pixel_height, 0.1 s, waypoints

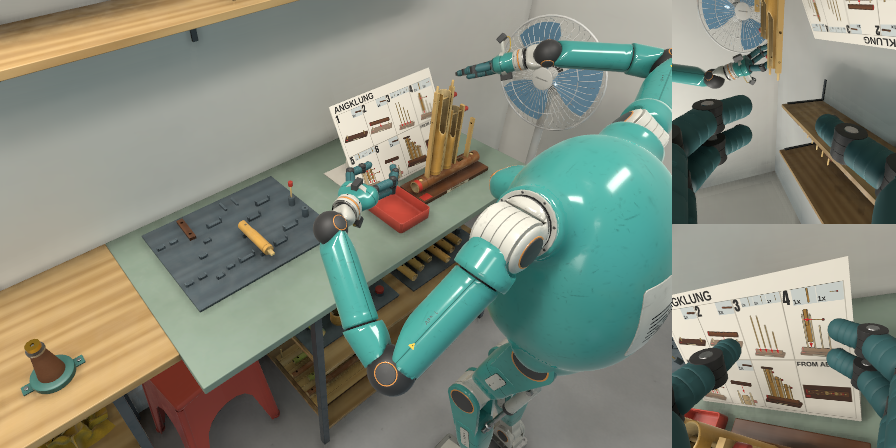R 378 643 1410, -79 41 44, 58 32 75, 60, tips 0 -39 145, 12 38 147, -12 38 147. L 87 668 947, 48 1 88, -88 0 48, 44, tips 0 31 145, 12 -30 147, -12 -30 147. Base. Camera 961, -1 66 75, 100 2 0

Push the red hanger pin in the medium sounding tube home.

R469082302487507478499t500500500i500500500m500500500 L378169293500500500501t500500500i500499500m500500500 B500499500
